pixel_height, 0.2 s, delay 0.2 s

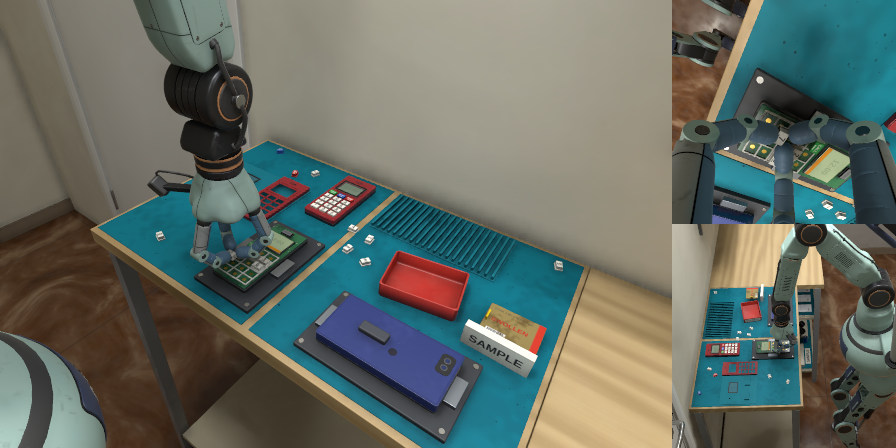R -137 437 482, 0 100 0, 58 0 81, 11, tips 0 -14 132, 12 7 133, -11 6 133. Base. Camera 471, 2 61 79, 100 -4 0

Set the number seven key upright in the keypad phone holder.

R234258027500501500489t500505497i491495493m507495494 B500500500
